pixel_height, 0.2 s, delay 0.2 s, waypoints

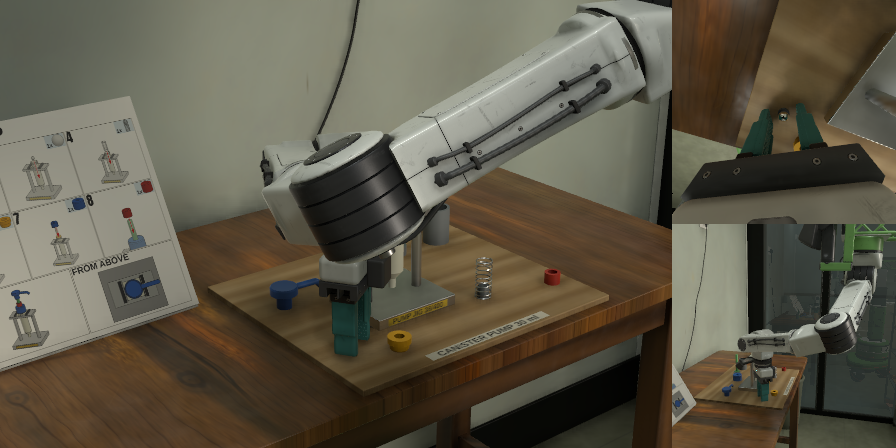R 10 638 1222, 0 100 0, 34 0 94, 34. Base. Camera 663, -1 37 93, 100 1 0

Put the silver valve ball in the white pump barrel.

R351336026500500500473 B500501500
